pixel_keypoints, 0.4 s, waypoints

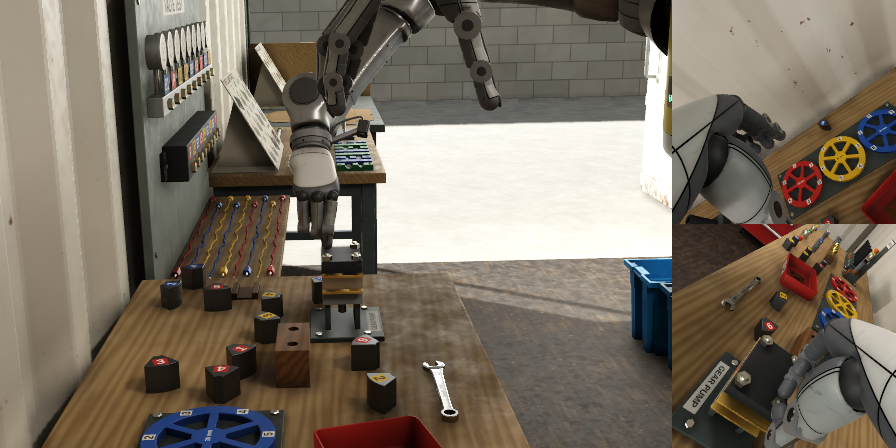R -16 32 1376, 2 97 26, 4 26 -96, 0, tips 18 39 122, 19 62 123, 7 47 75, -11 44 67. L 62 -104 727, 2 97 25, 100 -2 1, 104, tips 9 10 133, 25 -112 135, 6 -113 135, -11 -113 131. Base. Camera 1349, -2 -97 -25

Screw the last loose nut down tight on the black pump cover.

R487416502494529498484533503t500507499i501495498m500500501r500499501 L574107501650304500498309500 B500500500
